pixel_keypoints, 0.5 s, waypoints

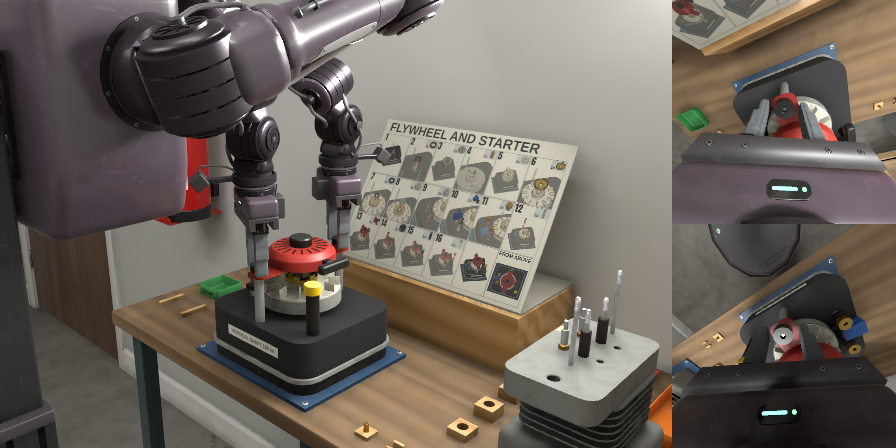R -128 65 1111, 0 95 30, -34 -28 90, 40. L 4 24 1238, -1 95 30, 34 29 -90, 41. Base. Camera 598, 0 -95 -30

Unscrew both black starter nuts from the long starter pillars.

R419451499406563507436551493 L501422500489523506513513494 B500501500
